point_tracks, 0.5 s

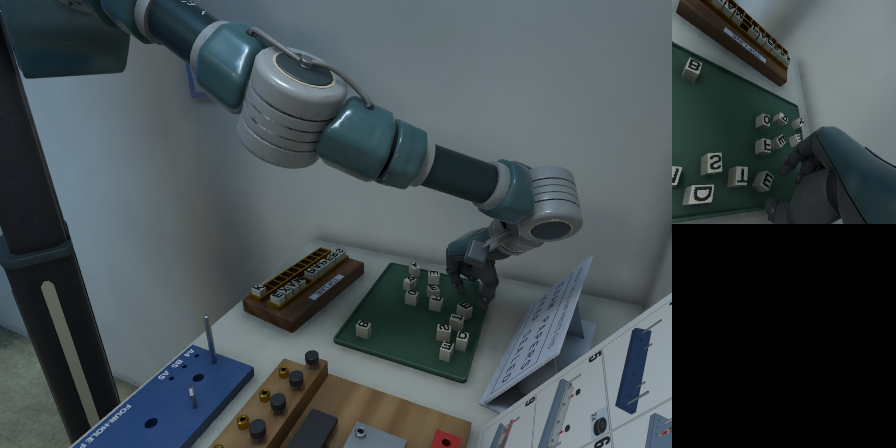R 217 112 686, 18 84 51, -55 -34 76, 16, tips 16 25 124, 15 68 126, 7 44 74, -10 40 66, -21 39 59. Base. Camera 439, -2 -91 -41
0: (469.4, 230.2, 0.625)
1: (480.1, 298.2, 0.672)
2: (462.5, 287.8, 0.700)
3: (0.016, 0.025, 0.124)
4: (0.015, 0.068, 0.126)
5: (0.007, 0.044, 0.074)
6: (-0.010, 0.040, 0.066)
7: (-0.021, 0.039, 0.059)
base: (0.000, 0.000, 0.000)

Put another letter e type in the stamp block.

0: (467.8, 231.7, 0.627)
1: (479.0, 299.6, 0.674)
2: (461.4, 289.4, 0.701)
3: (0.015, 0.026, 0.124)
5: (0.007, 0.044, 0.075)
